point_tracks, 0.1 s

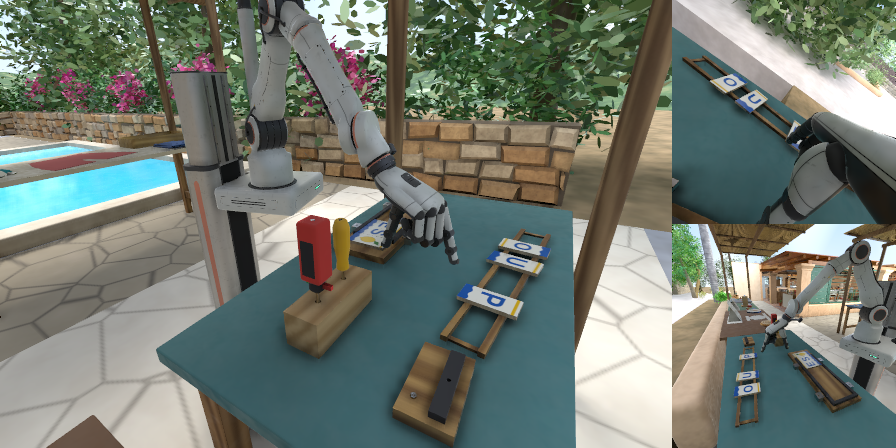R 188 56 741, 7 92 39, 80 18 -57, 99, tips 22 -16 175, 22 147 177, 9 61 105, -14 57 94, -31 55 85. Base. Camera 419, -4 -92 -39
0: (419.4, 197.8, 0.695)
1: (394.1, 242.2, 0.775)
2: (443.6, 253.9, 0.708)
3: (0.022, -0.016, 0.175)
4: (0.022, 0.147, 0.177)
5: (0.009, 0.061, 0.105)
6: (-0.014, 0.057, 0.094)
7: (-0.031, 0.055, 0.085)
base: (0.000, 0.000, 0.000)

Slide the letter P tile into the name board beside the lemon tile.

0: (439.8, 202.3, 0.653)
1: (411.7, 248.5, 0.736)
2: (465.9, 261.6, 0.666)
3: (0.022, -0.017, 0.175)
4: (0.022, 0.149, 0.177)
5: (0.009, 0.062, 0.105)
7: (-0.030, 0.055, 0.085)
